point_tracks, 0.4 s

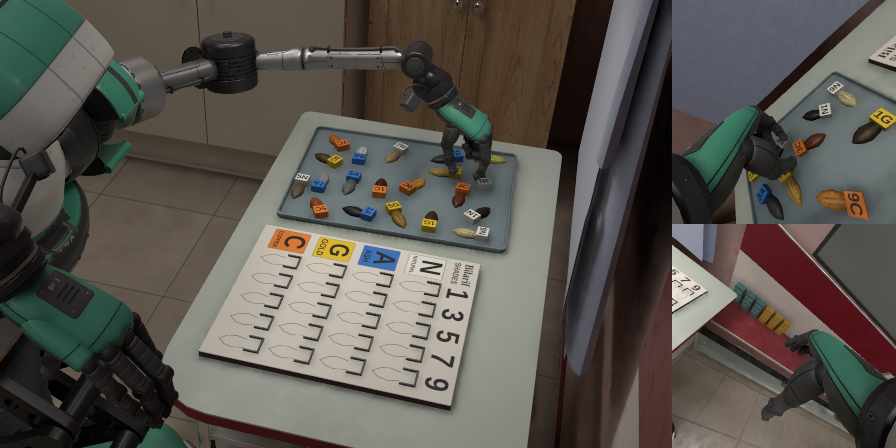R -211 146 813, -2 79 62, 97 18 -19, 96, tips 15 -12 123, 21 106 124, 4 106 125, -13 107 122, -28 104 102. L 234 -98 1596, 1 79 61, -93 -21 29, 16, tips 15 -25 125, 15 -69 125, 6 -43 74, -10 -40 66, -21 -39 60. Base. Camera 950, 2 -79 -62
0: (86.9, 284.6, 0.739)
1: (49.4, 368.0, 0.824)
2: (164.8, 394.9, 0.802)
3: (0.015, -0.012, 0.123)
4: (0.021, 0.106, 0.124)
5: (0.004, 0.106, 0.125)
6: (-0.013, 0.107, 0.122)
7: (-0.028, 0.104, 0.102)
10: (469.9, 111.4, 1.523)
11: (454.7, 167.1, 1.601)
12: (474.2, 171.0, 1.591)
13: (0.015, -0.025, 0.125)
14: (0.015, -0.069, 0.125)
15: (0.006, -0.043, 0.074)
16: (-0.010, -0.040, 0.066)
17: (-0.021, -0.039, 0.060)
base: (0.000, 0.000, 0.000)

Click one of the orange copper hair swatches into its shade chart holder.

0: (85.8, 283.9, 0.739)
1: (48.6, 367.4, 0.824)
2: (164.0, 394.2, 0.802)
10: (471.3, 111.5, 1.522)
11: (456.1, 167.2, 1.601)
12: (475.6, 171.1, 1.590)
